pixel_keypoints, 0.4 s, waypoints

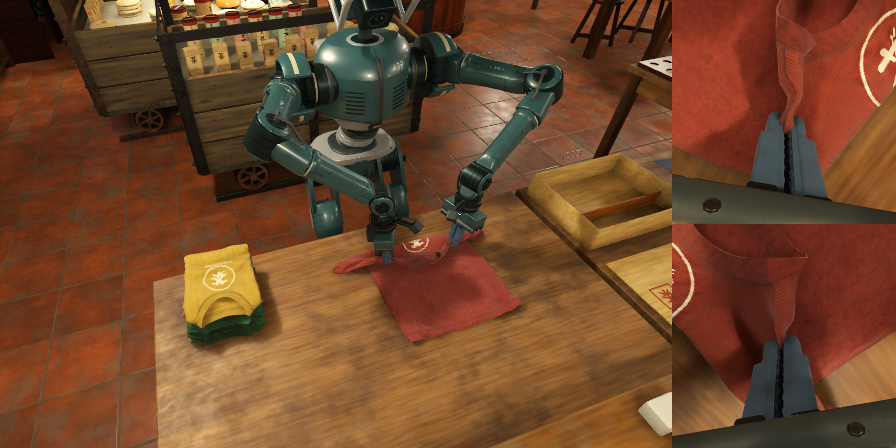R 139 91 1141, 15 72 68, -13 69 -71, 3. L 330 48 1182, -10 78 62, -59 -54 59, 3. Base. Camera 1691, -2 -73 -68

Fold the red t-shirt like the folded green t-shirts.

R546493498549536499550548494 L627466497612514498620522493 B500500500
